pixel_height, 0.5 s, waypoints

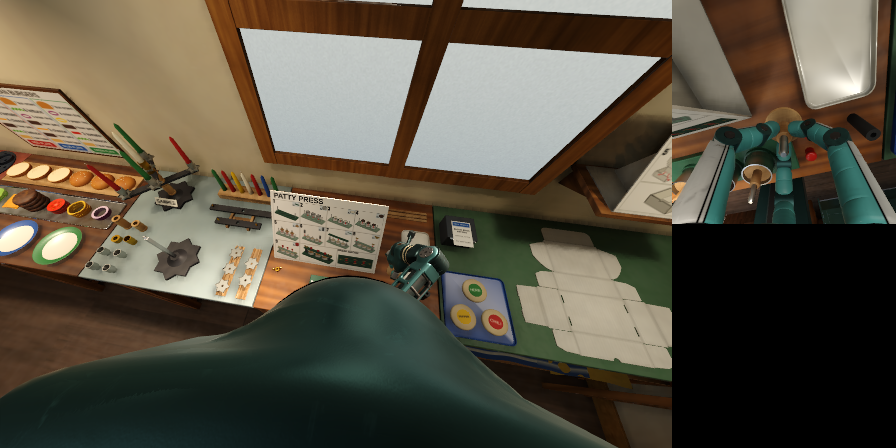R 218 794 280, 0 100 1, 56 0 -83, 13, tips 0 -15 152, 12 7 152, -13 7 152. Base. Camera 887, 0 86 51, 100 0 0

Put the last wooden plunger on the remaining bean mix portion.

R382279155499478500487t500509496i488492493m512492493
